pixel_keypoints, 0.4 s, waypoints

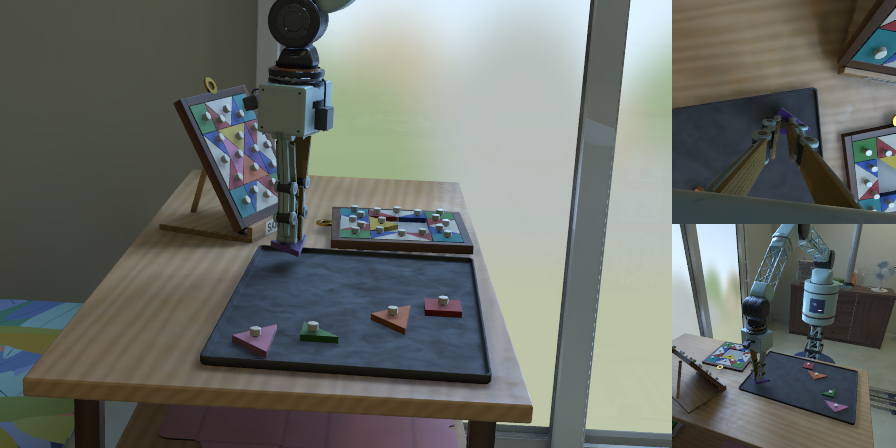R -75 6 1844, -5 97 25, 35 -22 91, 13. Camera 1293, 4 -97 -25

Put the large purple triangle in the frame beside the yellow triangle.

R490370538488476539487471536
